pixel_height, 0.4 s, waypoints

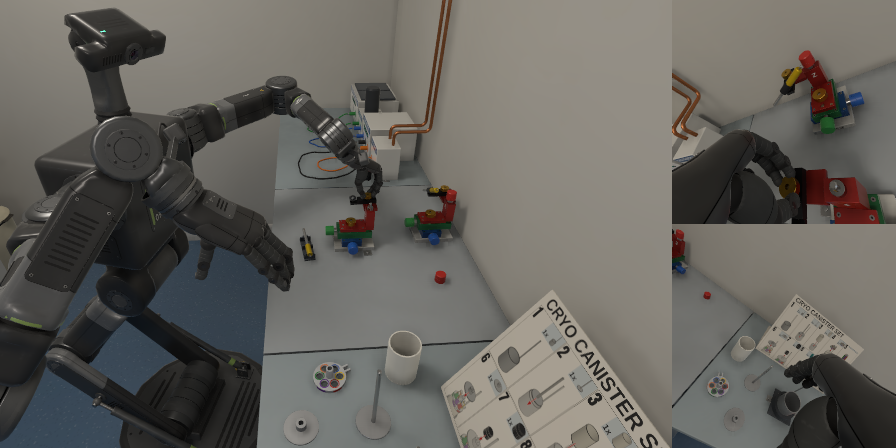R -124 388 437, 0 100 0, 100 0 3, 96, tips 15 -12 123, 21 106 124, 4 106 125, -13 107 122, -28 104 102. L 102 612 1042, 0 100 0, -84 0 -54, 15, tips 17 -33 123, 24 -63 125, 5 -63 124, -10 -40 62, -21 -39 56. Base. Camera 746, 1 57 82, 100 -2 0

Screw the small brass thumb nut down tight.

R243271358500500500500 L366192133500597500486t499487496i498507498m501507498r500499496l500500497 B500500500
